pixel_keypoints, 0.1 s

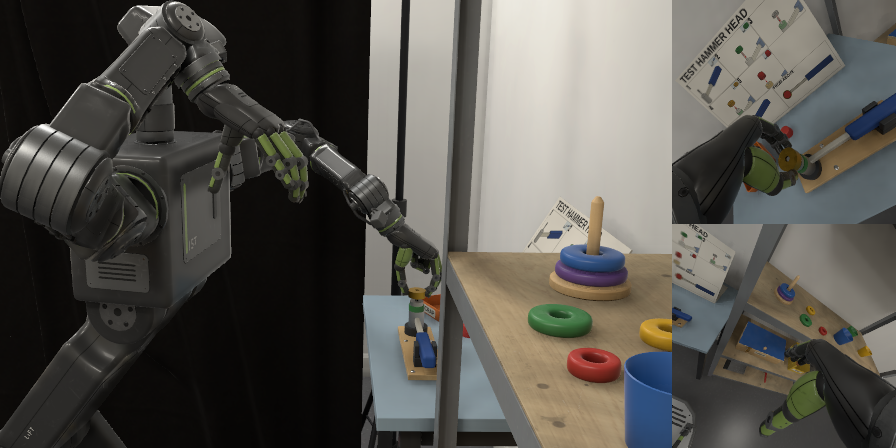R -105 -48 1021, -1 97 25, 97 7 -22, 96, tips 15 -12 123, 21 106 124, 4 106 125, -13 107 122, -28 104 102. L 168 135 1594, -1 97 25, -100 -2 3, 29, tips 15 -23 125, 23 -67 125, 7 -66 126, -10 -42 56, -22 -41 51. Base. Camera 636, 1 -97 -25

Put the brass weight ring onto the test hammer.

Rt500500500r500500500 L582516501571598501588599501t501486497i499507498m500506498r500500500l501501501 B500500500
